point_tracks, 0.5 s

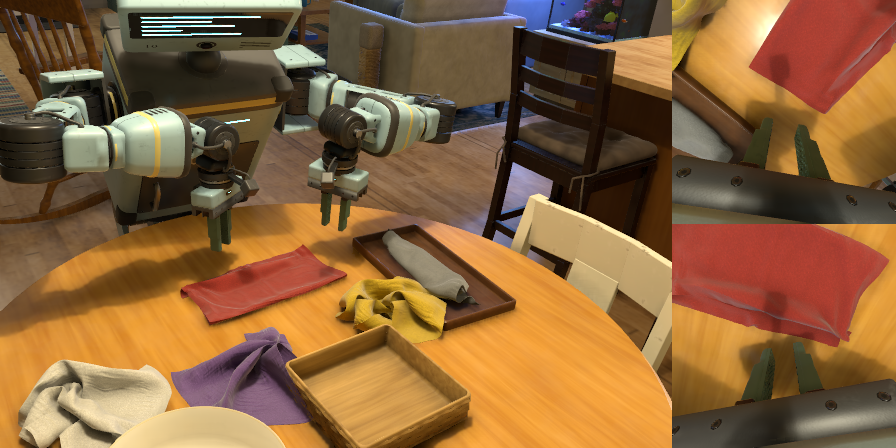R -225 34 1292, -2 91 42, -38 38 -84, 24. L -4 -5 1354, -8 86 50, -88 -30 38, 28. Base. Camera 717, 5 -88 -47
0: (216.2, 182.8, 1.242)
1: (225.6, 235.8, 1.310)
2: (213.8, 244.9, 1.274)
10: (337.9, 167.4, 1.294)
11: (323.0, 217.1, 1.363)
12: (343.5, 224.1, 1.345)
base: (0.000, 0.000, 0.000)

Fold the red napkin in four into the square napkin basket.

0: (219.0, 181.9, 1.246)
1: (228.5, 234.9, 1.314)
2: (216.1, 243.7, 1.277)
10: (340.2, 168.9, 1.288)
11: (326.8, 218.0, 1.360)
12: (344.8, 226.6, 1.335)
